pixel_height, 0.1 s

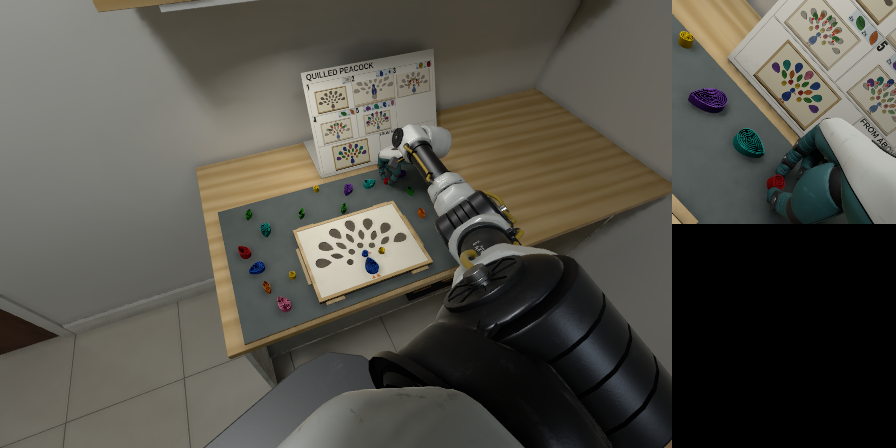R 160 673 682, 0 100 0, -59 0 81, 5, tips 15 32 124, 16 61 126, 6 44 74, -10 40 66, -21 39 60. Base. Head -40 52. Camera 700, 1 80 60, 100 -1 0

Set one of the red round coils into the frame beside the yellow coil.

R386177027500500500496t500503499i500497500m500500497r500500498l500500498 B500500500
